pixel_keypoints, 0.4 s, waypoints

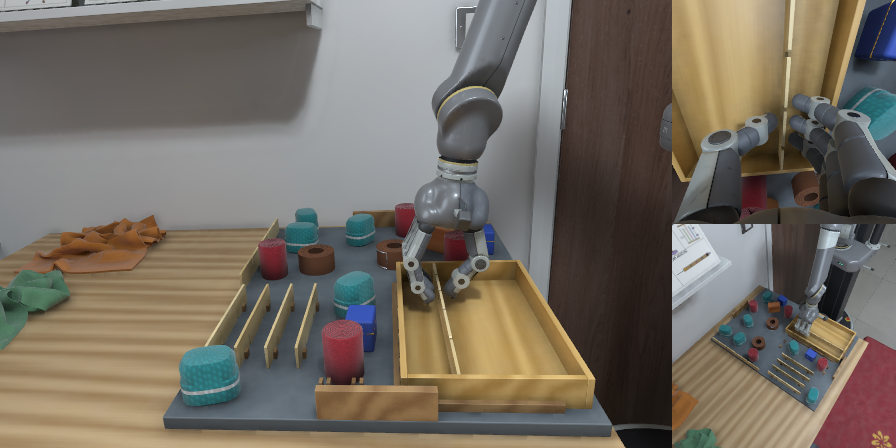R 168 96 830, -8 94 32, -99 -10 6, 15, tips 0 -21 176, 30 19 178, 0 18 178, -30 18 178. Camera 423, -6 -95 -31

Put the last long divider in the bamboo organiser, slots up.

R605443493604551493586548493t500501499i500499499m500500500r500499500
